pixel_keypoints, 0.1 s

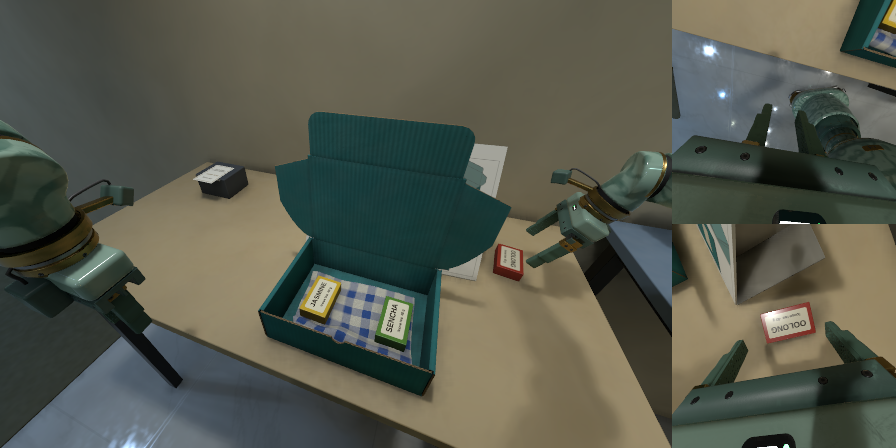R 438 46 569, -36 58 73, 50 -54 68, 108. L -270 120 333, 1 76 65, 94 21 -26, 33. Base. Head 0 38. Camera 471, 0 -79 -61

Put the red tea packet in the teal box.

R755479498696557498695506498 L225542499306647499276628500 B500489513
